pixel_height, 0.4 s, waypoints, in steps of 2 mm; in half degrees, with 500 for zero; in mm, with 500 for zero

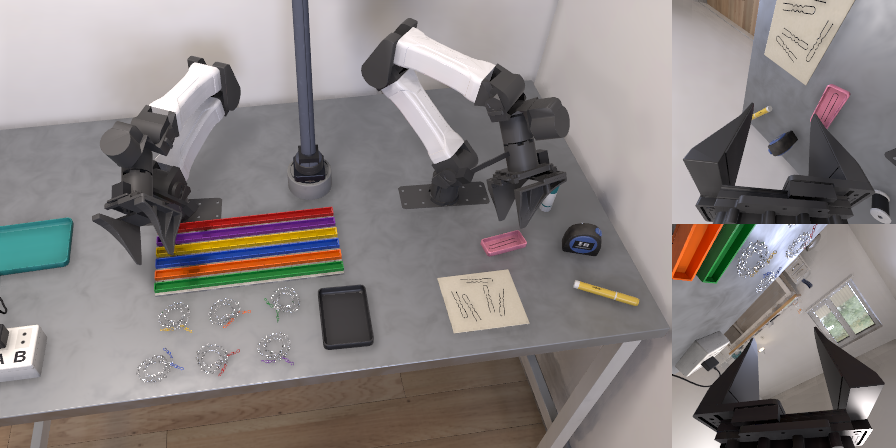R -339 932 713, 11 32 -94, 88 -48 -6, 75. L 338 928 795, 24 79 -56, -26 61 75, 75. Camera 1852, 0 76 64, 100 0 0

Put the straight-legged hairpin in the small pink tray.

done
